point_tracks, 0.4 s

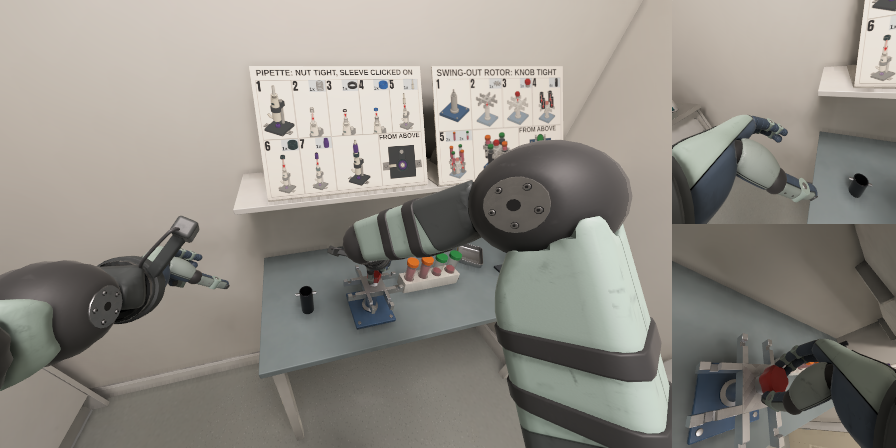R 105 137 606, 0 82 57, 53 -48 70, 31, tips 12 16 105, 20 60 105, 5 60 105, -8 35 49. L -207 76 358, 37 33 87, 81 33 -48, 72, tips 12 3 105, 20 -81 105, 5 -81 105, -8 -34 56. Base. Head -12 35. Camera 610, 0 -82 -58
0: (378.7, 238.8, 0.537)
1: (369.7, 279.8, 0.588)
2: (377.5, 267.7, 0.623)
3: (0.012, 0.016, 0.105)
4: (0.020, 0.060, 0.105)
5: (0.005, 0.060, 0.105)
6: (-0.008, 0.035, 0.049)
10: (112.8, 255.1, 0.254)
11: (221.8, 283.7, 0.336)
12: (190.9, 258.7, 0.380)
13: (0.012, 0.003, 0.105)
14: (0.020, -0.081, 0.105)
15: (0.005, -0.081, 0.105)
16: (-0.008, -0.034, 0.056)
base: (0.000, 0.000, 0.000)
head: (-0.209, 0.612)

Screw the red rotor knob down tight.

0: (377.7, 239.3, 0.537)
1: (365.6, 278.5, 0.592)
2: (379.5, 269.2, 0.619)
4: (0.020, 0.063, 0.105)
5: (0.005, 0.062, 0.106)
6: (-0.008, 0.034, 0.051)
10: (112.7, 254.8, 0.255)
11: (221.5, 283.4, 0.337)
12: (190.7, 258.6, 0.381)
head: (-0.211, 0.614)
